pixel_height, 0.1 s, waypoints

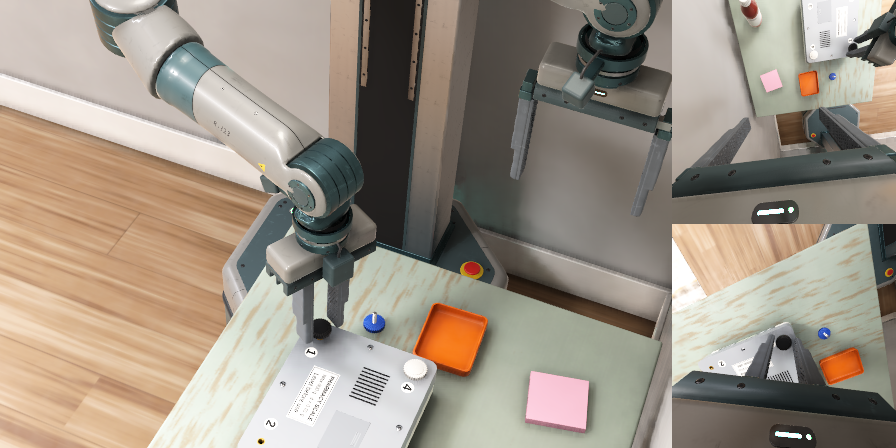R 0 1125 890, -1 100 0, 82 0 58, 36. L 289 881 900, 0 100 0, -91 0 40, 128. Camera 1212, 1 73 69, 100 -2 0

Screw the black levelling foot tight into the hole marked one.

R319322087500512500501 L577182331500500500500
